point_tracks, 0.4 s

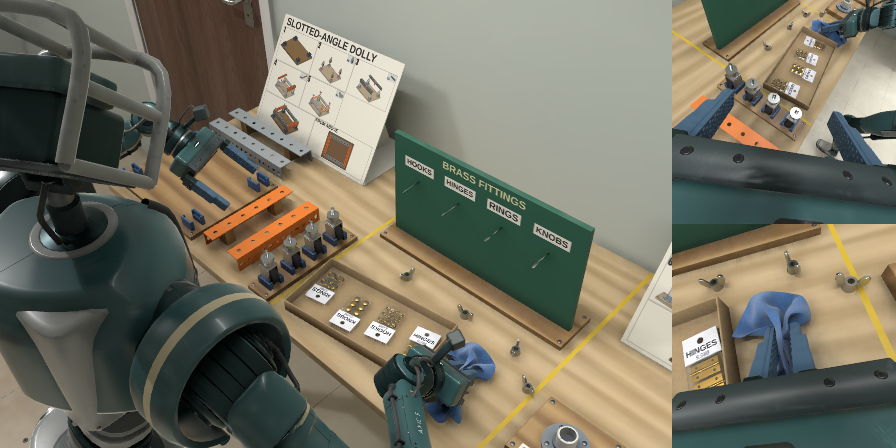R 227 261 1263, 63 10 77, 67 45 -60, 15. L -193 -76 1394, 79 60 12, -37 63 -69, 110. Base. Camera 1058, -6 -75 -65
0: (427.9, 374.7, 1.170)
1: (455.8, 364.8, 1.274)
2: (471.4, 376.3, 1.253)
10: (185.8, 146.5, 1.380)
11: (220.3, 204.2, 1.350)
12: (251.2, 164.9, 1.439)
base: (0.000, 0.000, 0.000)

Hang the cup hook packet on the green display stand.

0: (427.9, 374.6, 1.170)
1: (450.7, 361.0, 1.281)
2: (476.9, 380.3, 1.245)
10: (185.8, 146.6, 1.380)
11: (220.3, 204.3, 1.350)
12: (251.2, 165.0, 1.439)
